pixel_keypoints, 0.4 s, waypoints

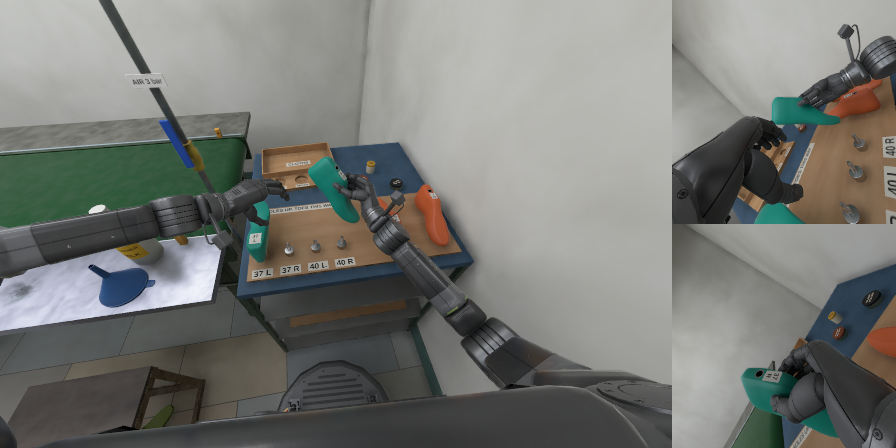R 14 -124 654, -88 -43 20, 44 -60 67, 31, tips 15 23 124, 21 69 125, 4 70 125, -13 74 121, -27 81 110. L -162 -38 592, 32 27 91, -59 81 -4, 69, tips 15 -5 124, 21 -89 125, 4 -89 126, -13 -90 122, -28 -91 109. Base. Head -5 50. Camera 1455, 0 -64 -77

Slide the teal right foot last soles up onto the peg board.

R543465477504444398508429380t503529490i499485496m500490497r500496500l500500500 L404426483440487437453435460t500500500i500500500m500500500r500500500l500500500 B500500500
